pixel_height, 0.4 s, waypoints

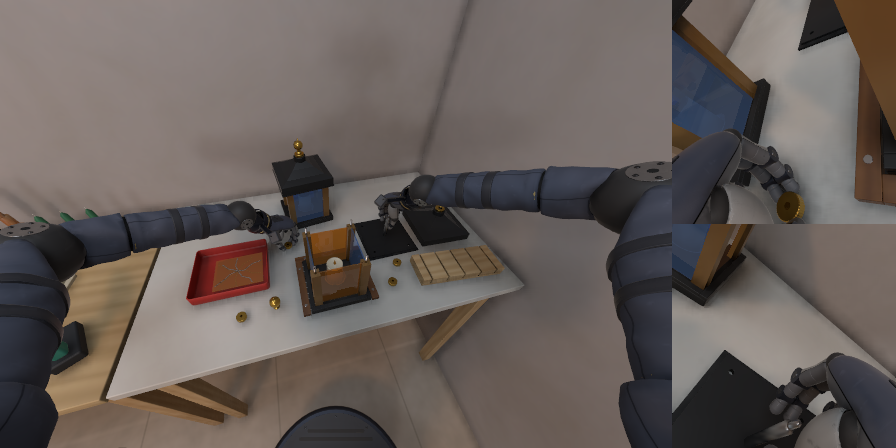R 167 516 531, 0 100 0, -26 0 96, 26, tips 15 26 124, 24 67 125, 6 67 125, -10 40 66, -21 39 59. L -157 575 484, 0 100 0, -63 0 -78, 19, tips 15 -29 124, 24 -63 125, 7 -63 125, -10 -42 58, -22 -41 52. Base. Head 0 45. Camera 589, 0 70 71, 100 0 0

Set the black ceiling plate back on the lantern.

R387220074500500500490t500506500i500495500m500495500r500500500l500500500 L287243015500500500485t501491498i499505499m500505498r500499499l500499499 B500500500 E500500
